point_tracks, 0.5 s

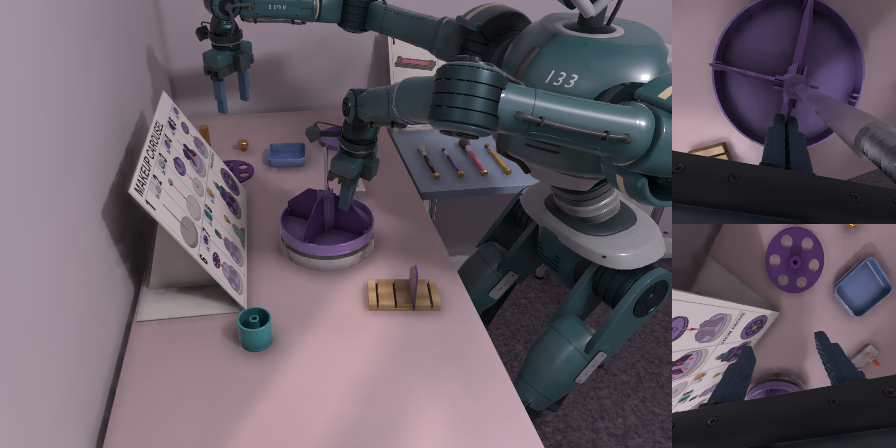R -226 -271 1230, 1 82 58, 50 -50 70, 66. L 19 -43 1093, -14 77 62, 47 -50 73, 2. Base. Camera 1441, 0 -83 -56
0: (226.4, 45.9, 1.161)
1: (220.3, 107.1, 1.200)
2: (244.8, 93.6, 1.261)
10: (354.9, 149.2, 1.018)
11: (347.3, 198.6, 1.101)
12: (342.3, 203.9, 1.085)
base: (0.000, 0.000, 0.000)

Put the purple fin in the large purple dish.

0: (226.3, 45.9, 1.161)
1: (220.2, 107.2, 1.200)
2: (244.8, 93.6, 1.260)
10: (342.5, 155.4, 0.998)
11: (341.0, 204.4, 1.083)
12: (332.4, 207.5, 1.075)
